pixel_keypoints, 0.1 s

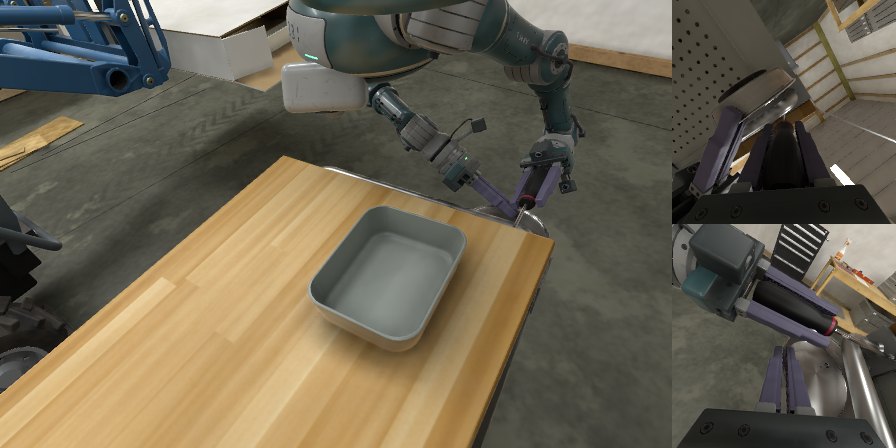R 332 -27 760, 74 67 -11, -46 38 -80, 5. L 335 -40 697, -56 63 -54, 65 -7 -75, 32. Camera 1395, -14 -71 -69

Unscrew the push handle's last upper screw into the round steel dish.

R624416500673475496672480502 L711407498695460514687468483
